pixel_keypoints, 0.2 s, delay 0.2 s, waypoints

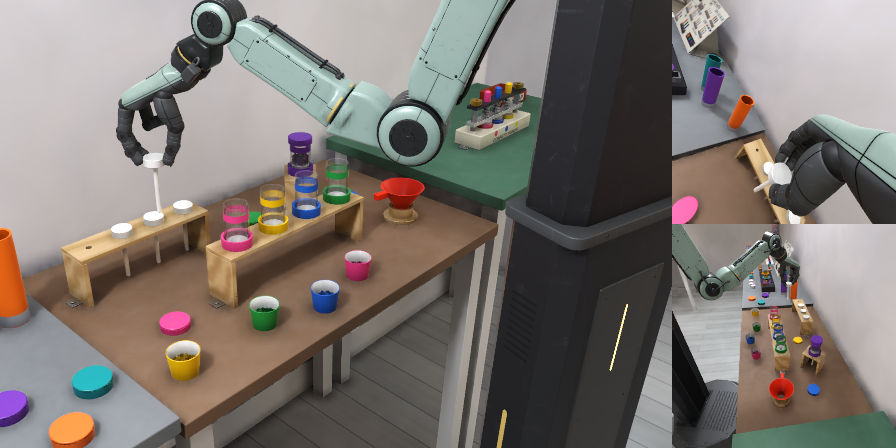R -311 -118 1185, -3 88 47, -98 -13 17, 30, tips 19 31 148, 31 79 150, 8 80 149, -13 51 68. Camera 733, 2 -88 -47

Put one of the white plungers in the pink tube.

R366267492381374493361370491t502519495i498491498m499493498r500501499
